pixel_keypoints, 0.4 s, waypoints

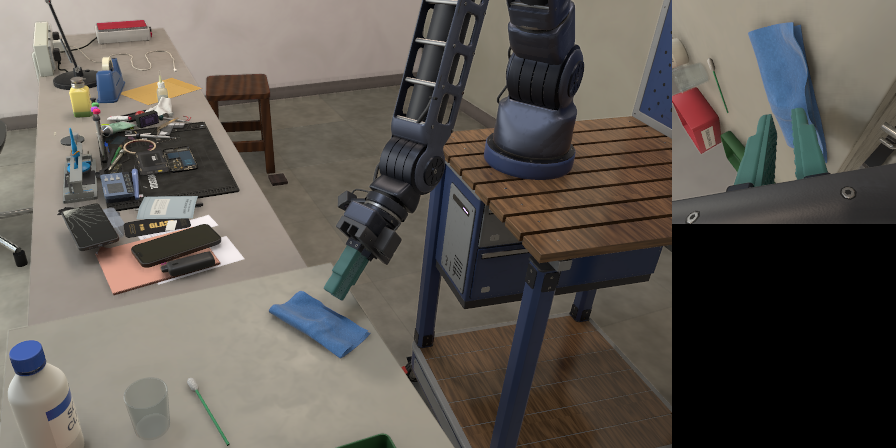R 1 96 924, -52 84 -15, 43 40 81, 15. Camera 1459, 2 -85 -52

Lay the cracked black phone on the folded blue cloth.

R515383312469509337484517343
